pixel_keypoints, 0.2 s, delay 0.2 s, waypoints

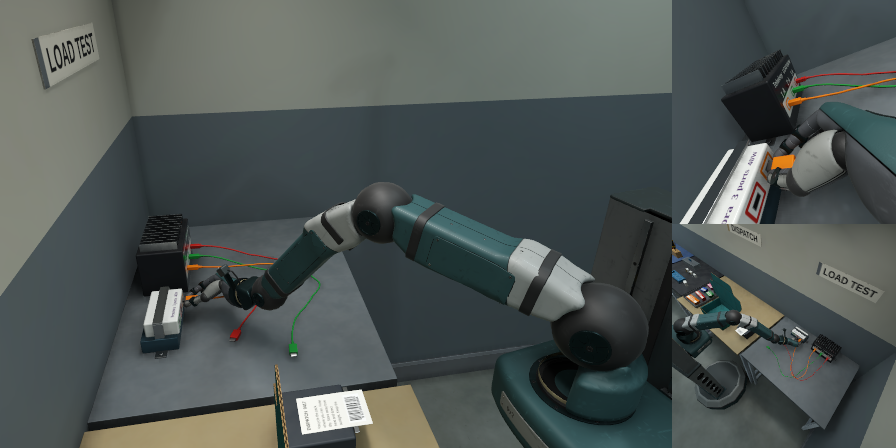R -338 173 1160, -90 42 10, -7 -37 93, 3, tips 12 34 124, 17 60 126, 7 44 64. Base. Camera 705, 0 -90 -43

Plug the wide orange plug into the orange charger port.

R397575499351611501353607496t506528488i503472487m500501498 B500500500
